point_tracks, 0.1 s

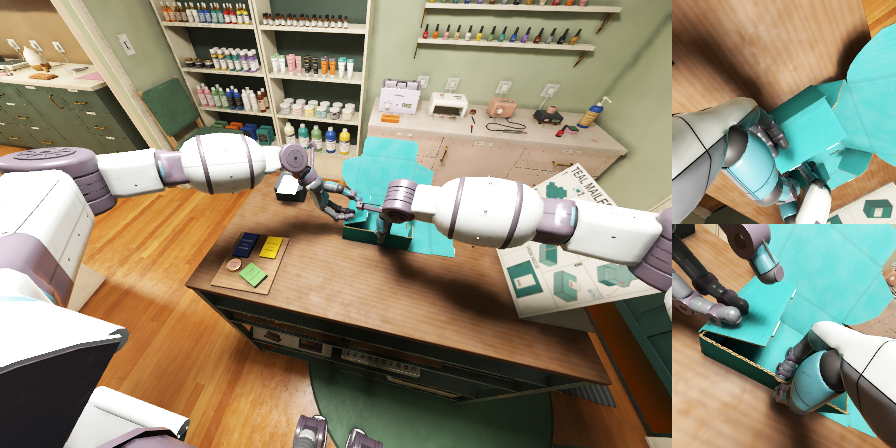R 158 47 774, -5 79 61, 26 -58 77, 0, tips 24 49 152, 34 66 154, 7 68 152. L 56 -59 747, 94 32 5, 25 -59 -77, 48, tips 21 -22 154, 30 -94 155, 6 -87 153. Base. Head 14 49. Camera 660, 0 -66 -75
0: (387.5, 207.8, 0.701)
1: (380.4, 238.5, 0.766)
2: (381.0, 234.9, 0.782)
3: (0.024, 0.049, 0.152)
4: (0.034, 0.066, 0.154)
5: (0.007, 0.068, 0.152)
10: (317.7, 193.3, 0.741)
11: (355.1, 198.3, 0.721)
12: (348.9, 211.6, 0.773)
13: (0.021, -0.022, 0.154)
14: (0.030, -0.094, 0.155)
15: (0.006, -0.087, 0.153)
base: (0.000, 0.000, 0.000)
head: (0.251, 0.848)

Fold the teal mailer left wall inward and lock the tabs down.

0: (387.4, 208.7, 0.703)
1: (380.4, 239.5, 0.767)
2: (380.9, 235.9, 0.783)
3: (0.025, 0.049, 0.152)
4: (0.034, 0.065, 0.154)
5: (0.007, 0.067, 0.152)
10: (318.3, 195.0, 0.744)
11: (355.9, 198.9, 0.721)
12: (349.2, 213.7, 0.778)
15: (0.004, -0.103, 0.156)
head: (0.249, 0.846)
